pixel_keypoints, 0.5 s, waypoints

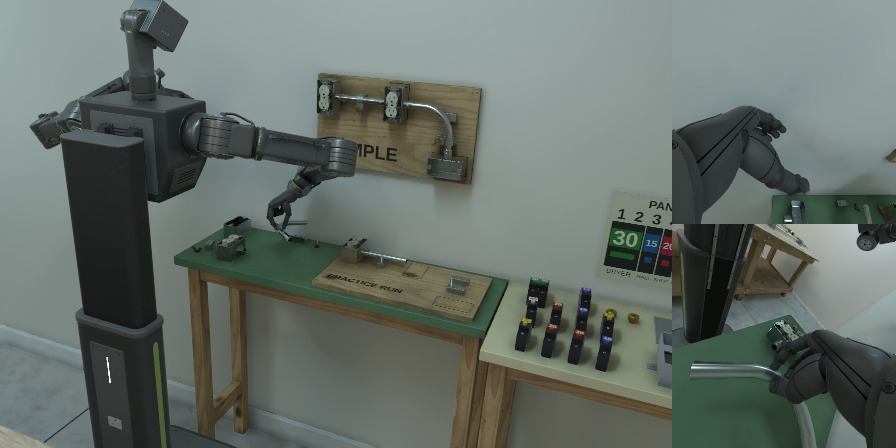R -178 6 1961, -3 96 28, -100 -4 3, 9, tips 13 25 104, 24 45 104, 1 47 104, -8 33 49, -17 32 46. L -461 -369 2050, 78 62 10, -17 36 -92, 68, tips 13 1 104, 18 -79 105, 3 -80 105, -10 -80 102, -23 -80 90. Base. Camera 1717, 3 -93 -36

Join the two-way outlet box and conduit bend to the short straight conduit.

R450438503451494502446493505t506533484i493486494m503488493r500500499l500501500 L347310499358361498373355490t500501500i500501500m500499500r500500500l500499499 B500500500
